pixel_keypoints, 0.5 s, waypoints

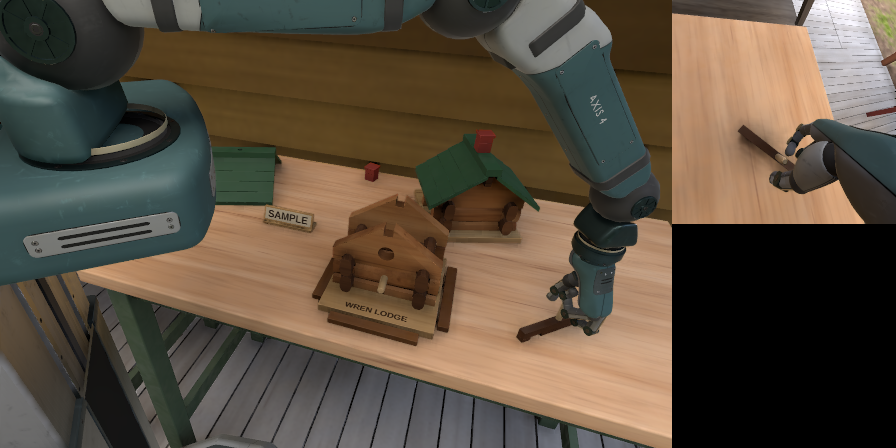R 373 130 702, -19 32 93, 22 93 -28, 0, tips 15 39 125, 22 69 99, 5 40 64. Base. Camera 1375, 2 -82 -57

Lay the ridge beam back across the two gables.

R763620541706623536712645534t500500500i500500499m500500500
